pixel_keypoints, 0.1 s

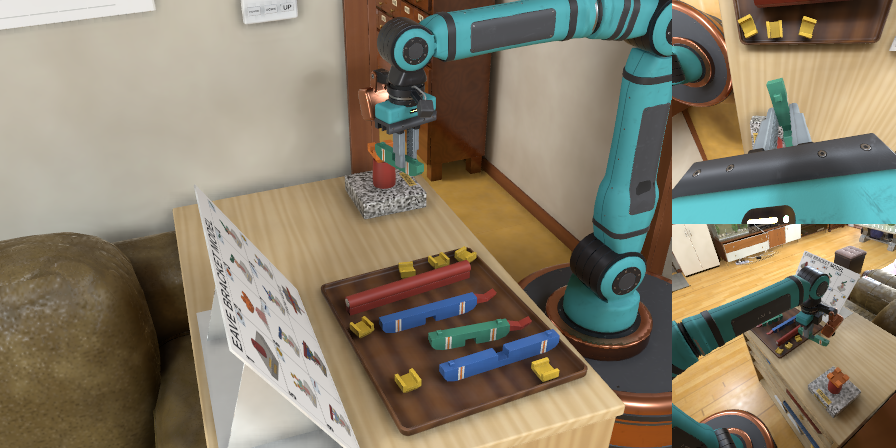R 136 -127 1275, 6 86 51, -85 31 -43, 17. Camera 764, -6 -85 -53

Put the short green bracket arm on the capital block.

R558294555565376550552380557
